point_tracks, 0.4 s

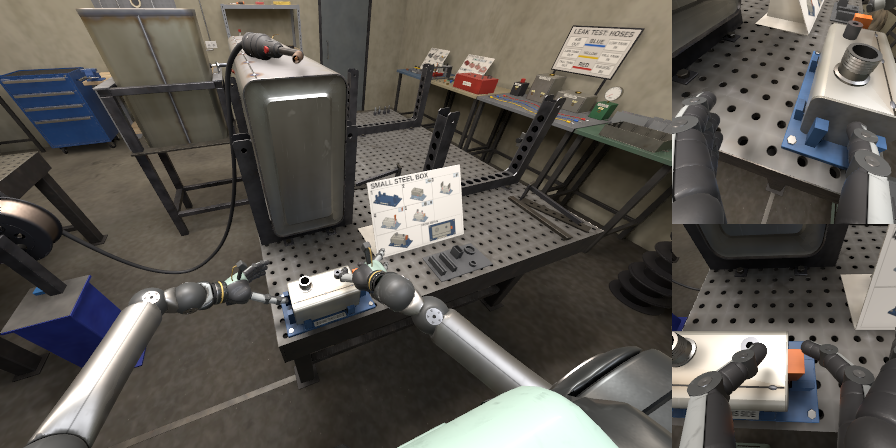R 54 133 739, -32 -6 94, 91 -28 30, 34, tips 0 -27 145, 23 102 129, 0 25 146, -23 102 129. L -202 188 769, 72 1 69, 58 54 -61, 126, tips 0 76 145, 23 -74 147, 0 -74 147, -23 -74 147. Base. Head -20 41. Camera 738, 0 -75 -66
0: (371.1, 277.3, 0.626)
1: (344.8, 269.7, 0.731)
2: (360.7, 263.8, 0.747)
3: (0.000, -0.027, 0.145)
4: (0.023, 0.102, 0.129)
5: (0.000, 0.025, 0.146)
6: (-0.023, 0.102, 0.129)
10: (233.2, 289.0, 0.686)
11: (281.7, 299.1, 0.725)
12: (262.3, 267.3, 0.814)
13: (0.000, 0.076, 0.145)
14: (0.023, -0.074, 0.147)
15: (0.000, -0.074, 0.147)
16: (-0.023, -0.074, 0.147)
base: (0.000, 0.000, 0.000)
head: (-0.351, 0.719)

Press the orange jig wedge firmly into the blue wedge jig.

0: (372.9, 285.1, 0.646)
1: (348.4, 275.5, 0.754)
2: (364.3, 270.6, 0.768)
4: (0.023, 0.103, 0.129)
10: (233.1, 289.0, 0.686)
11: (281.6, 299.1, 0.724)
12: (262.2, 267.4, 0.814)
